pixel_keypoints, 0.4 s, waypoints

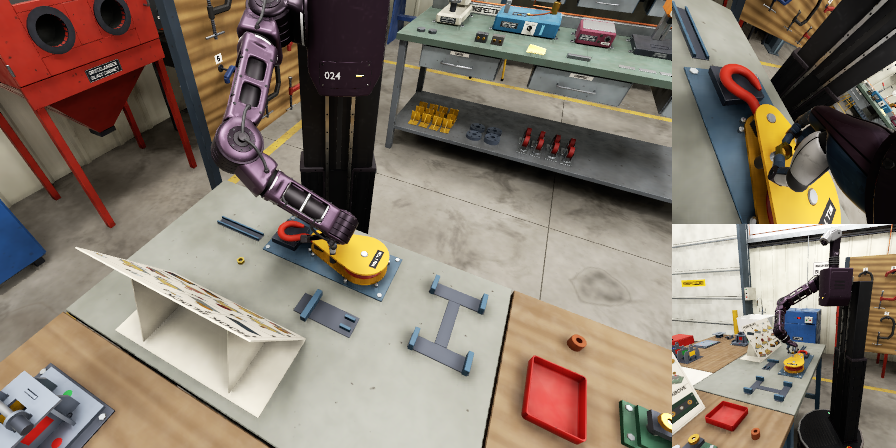R -10 60 936, -2 70 71, -3 -71 70, 8, tips 15 24 91, 15 52 91, 5 38 54, -9 35 48, -18 35 44. Base. Camera 787, 2 -71 -71

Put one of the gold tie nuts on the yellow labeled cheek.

R496486510496538512496530506t500504498i501496498m500500500r500500500l500500500 B500500500
